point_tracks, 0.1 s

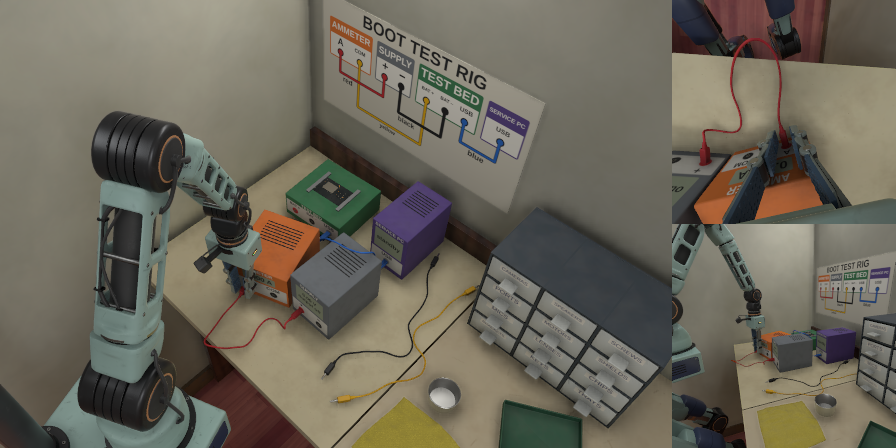R -207 138 1328, -1 64 77, -91 -33 26, 23. Base. Camera 1902, 1 -64 -76
0: (234.9, 252.9, 1.236)
1: (249.8, 289.2, 1.322)
2: (233.0, 282.2, 1.333)
base: (0.000, 0.000, 0.000)

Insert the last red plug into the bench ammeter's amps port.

0: (235.0, 253.1, 1.235)
1: (250.7, 289.8, 1.321)
2: (232.1, 282.0, 1.334)
